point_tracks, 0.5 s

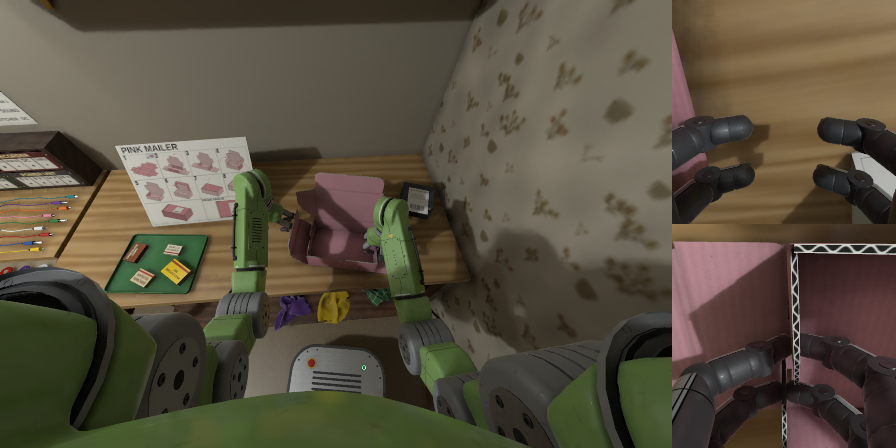R 144 84 835, 1 45 90, -100 -7 4, 0, tips 19 0 141, 18 14 142, -18 7 140, -18 -7 140. L -210 3 835, 1 39 92, -99 -10 6, 40, tips 18 28 131, 18 -28 131, -18 -28 131, -18 28 131. Base. Camera 781, 0 -54 -84
0: (381.5, 233.0, 0.727)
1: (378.6, 247.1, 0.834)
2: (372.9, 246.6, 0.835)
3: (0.019, 0.000, 0.141)
4: (0.018, 0.014, 0.142)
5: (-0.018, 0.007, 0.140)
6: (-0.018, -0.007, 0.140)
10: (265.7, 208.7, 0.724)
11: (267.1, 223.0, 0.836)
12: (283.7, 224.7, 0.833)
13: (0.018, 0.028, 0.131)
14: (0.018, -0.028, 0.131)
15: (-0.018, -0.028, 0.131)
16: (-0.018, 0.028, 0.131)
base: (0.000, 0.000, 0.000)

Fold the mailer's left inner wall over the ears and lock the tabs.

0: (381.8, 233.5, 0.729)
1: (378.8, 247.6, 0.836)
2: (373.1, 247.1, 0.836)
3: (0.019, 0.012, 0.134)
4: (0.018, -0.004, 0.134)
5: (-0.018, -0.004, 0.134)
6: (-0.018, 0.003, 0.135)
10: (297.3, 208.2, 0.701)
11: (294.5, 222.8, 0.814)
12: (311.6, 224.4, 0.810)
14: (0.018, -0.028, 0.130)
15: (-0.018, -0.027, 0.130)
16: (-0.018, 0.029, 0.130)
